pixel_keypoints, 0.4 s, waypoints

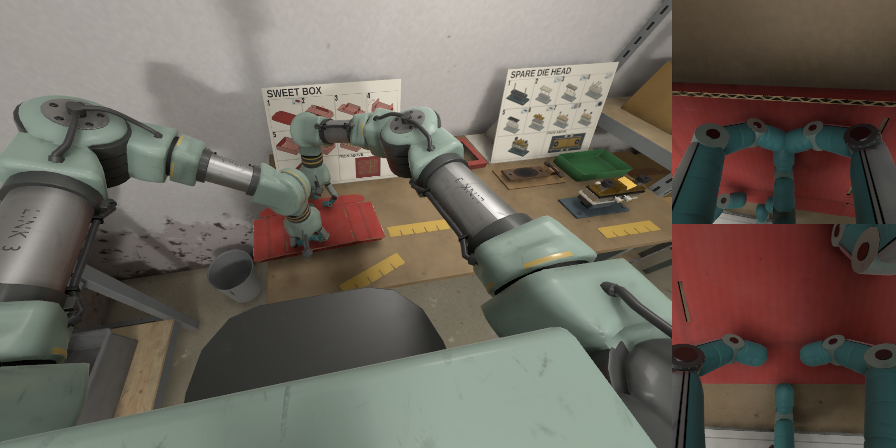R -60 -64 726, 3 71 71, -95 -19 23, 37, tips 0 -25 132, 21 12 133, -26 16 134. L -71 39 656, 11 44 89, -74 64 -22, 0, tips 0 7 130, 7 -2 131, -4 -3 130. Base. Head -10 53. Camera 1390, 0 -60 -80

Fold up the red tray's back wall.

R477420490487471492475468488t500500500i500500500m509494497 L465495517470528512481515517t500483488i476513478m522513478 B500501500
